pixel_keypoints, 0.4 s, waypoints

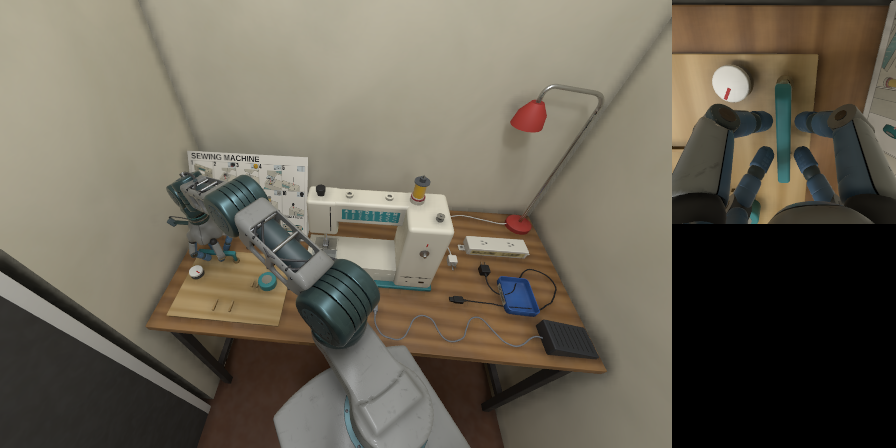R -396 91 943, 0 68 73, 77 -47 43, 42, tips 0 -31 158, 30 0 158, 0 30 157, -30 0 158. Base. Head -26 47. Camera 1533, 0 -68 -74

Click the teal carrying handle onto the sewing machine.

R369504500373546503387534497t500507500i494500500m500495500r507500500 B500500501
